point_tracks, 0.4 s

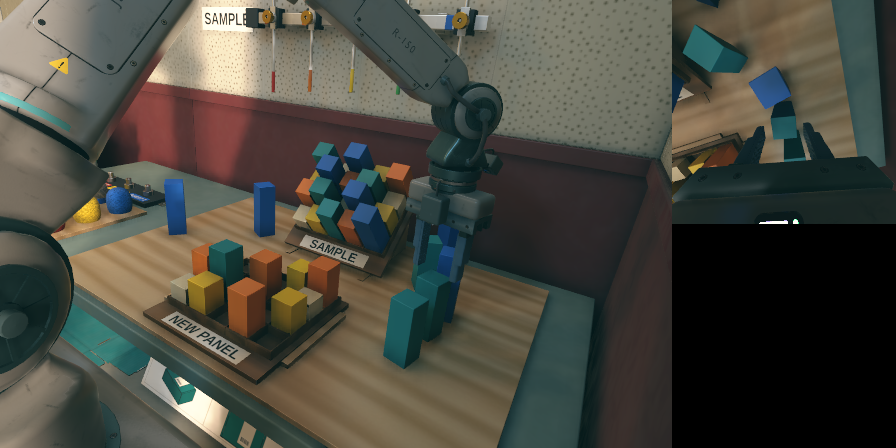R 151 60 609, -7 92 38, 67 32 -67, 54. Base. Camera 408, 7 -92 -38
0: (450.7, 186.2, 0.563)
1: (416.6, 254.0, 0.633)
2: (458.4, 273.4, 0.584)
base: (0.000, 0.000, 0.000)

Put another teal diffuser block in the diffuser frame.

0: (447.3, 202.8, 0.572)
1: (413.9, 267.9, 0.642)
2: (455.1, 288.0, 0.593)
